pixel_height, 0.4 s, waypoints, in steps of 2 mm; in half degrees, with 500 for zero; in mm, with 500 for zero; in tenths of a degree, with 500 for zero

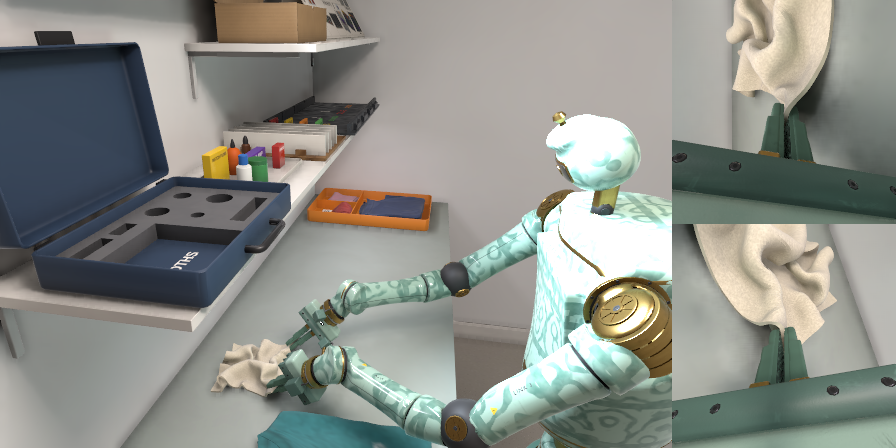R -116 763 1023, -77 64 -8, -62 -70 37, 4. L -146 772 872, -75 57 34, 52 82 -22, 3. Base. Camera 1606, 0 38 92, 100 0 0

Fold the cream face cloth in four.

R297335431509481505502 L278378431507497488500
